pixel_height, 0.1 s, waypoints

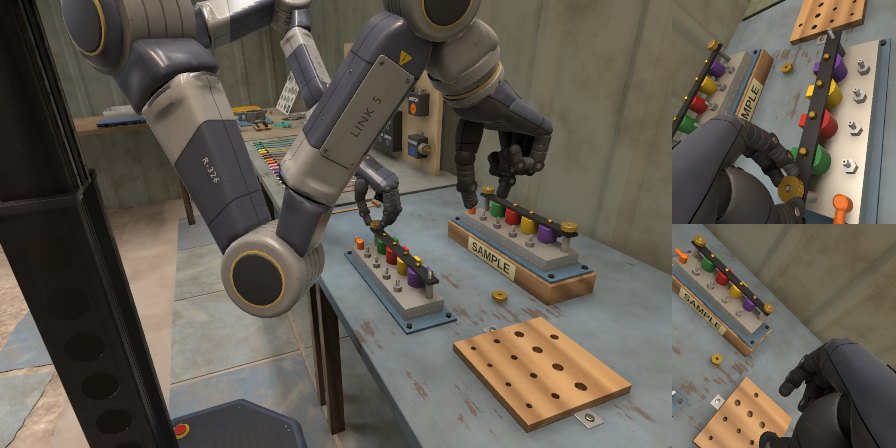R 173 173 456, 0 100 0, 88 0 48, 23, tips 15 21 124, 15 73 125, 7 44 74, -10 40 66, -21 39 59. L 65 340 763, 0 100 0, -86 -1 51, 16, tips 16 -30 124, 24 -62 125, 6 -61 125, -10 -42 56, -22 -41 51. Base. Camera 425, -2 41 91, 100 5 0

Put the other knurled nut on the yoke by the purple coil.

R487192252500499500499t500500500i500499500m500500499r500500500l501500499 L377220085499566499485t499489497i498507498m500506498r500500500l501501500 B500500500
